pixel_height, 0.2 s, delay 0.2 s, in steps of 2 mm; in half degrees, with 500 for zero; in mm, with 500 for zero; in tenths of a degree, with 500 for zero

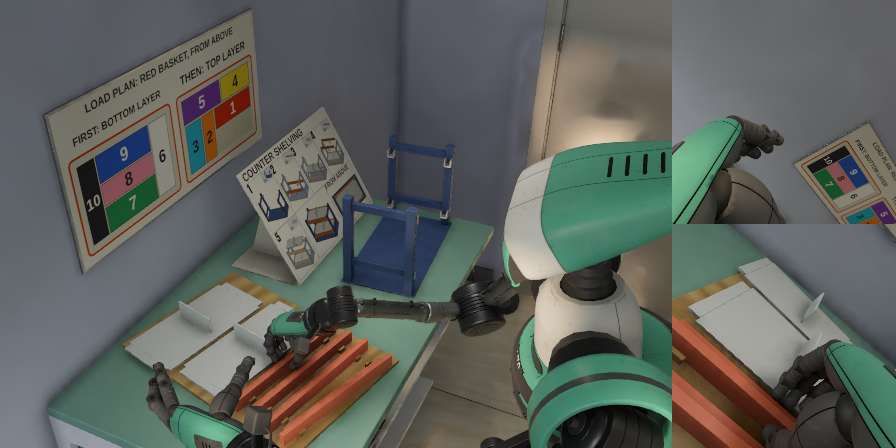R -120 1050 1138, -11 99 9, -85 -14 51, 25, tips 15 27 124, 21 67 125, 4 67 125, -12 67 122, -28 69 109. L -185 694 735, -7 -5 100, 100 -6 7, 96, tips 15 12 123, 21 -106 124, 4 -106 125, -13 -107 122, -28 -104 102. Base. Camera 1886, -1 54 84, 100 2 0

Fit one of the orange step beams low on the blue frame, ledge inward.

R285361414500500500489t500505500i500493500m500494500r500492500l500492500 L203368596500500500500 B500500500
